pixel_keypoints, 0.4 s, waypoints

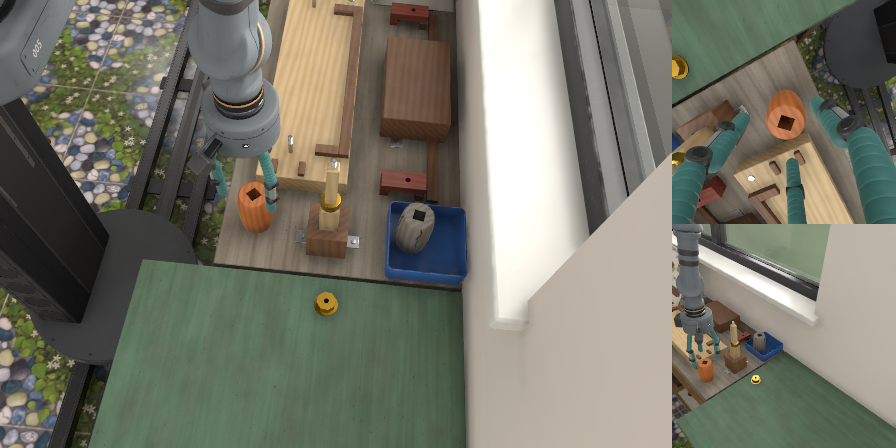R -133 -63 884, -5 48 87, -98 13 -13, 80. Base. Camera 872, 5 -49 -87

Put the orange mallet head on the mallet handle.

R408379518446440516385452516 B500500500
